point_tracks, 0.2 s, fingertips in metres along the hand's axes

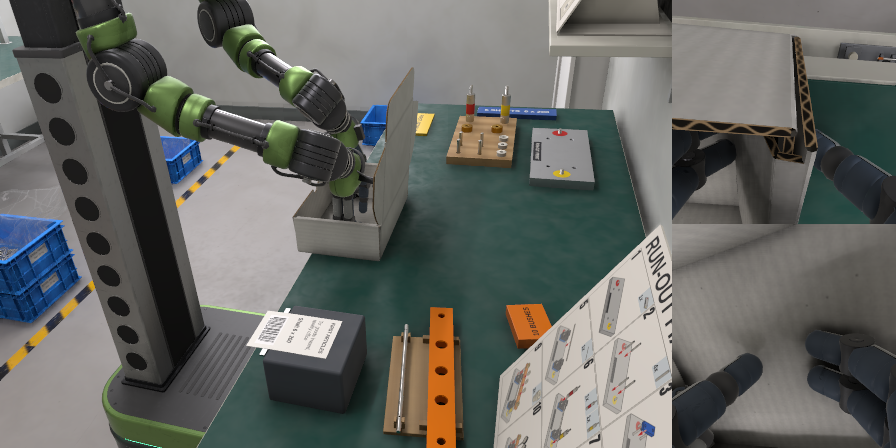R 44 -19 1187, 22 66 72, -43 73 -53, 25, tips 0 -21 145, 12 21 147, -12 21 147. L 54 -88 1306, 31 86 42, 31 -50 81, 36, tips 0 17 146, 12 -37 147, -12 -35 147. Base. Camera 1417, -7 -86 -51
0: (344.7, 170.4, 1.101)
1: (361.8, 205.5, 1.199)
2: (352.5, 221.7, 1.175)
3 thumb: (0.000, -0.021, 0.145)
4 index: (0.012, 0.021, 0.147)
5 middle: (-0.012, 0.021, 0.147)
10: (343.0, 133.2, 1.256)
11: (362.9, 177.5, 1.328)
12: (356.0, 188.9, 1.283)
13 thumb: (0.000, 0.017, 0.146)
14 index: (0.012, -0.037, 0.147)
15 middle: (-0.012, -0.035, 0.147)
base: (0.000, 0.000, 0.000)

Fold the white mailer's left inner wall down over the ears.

0: (344.3, 173.7, 1.105)
1: (362.0, 206.8, 1.206)
2: (351.2, 225.8, 1.178)
3 thumb: (0.000, -0.022, 0.146)
4 index: (0.012, 0.028, 0.149)
5 middle: (-0.012, 0.028, 0.149)
10: (343.4, 133.7, 1.256)
11: (362.9, 178.4, 1.327)
12: (356.6, 188.8, 1.286)
13 thumb: (0.000, 0.012, 0.146)
15 middle: (-0.012, -0.034, 0.147)
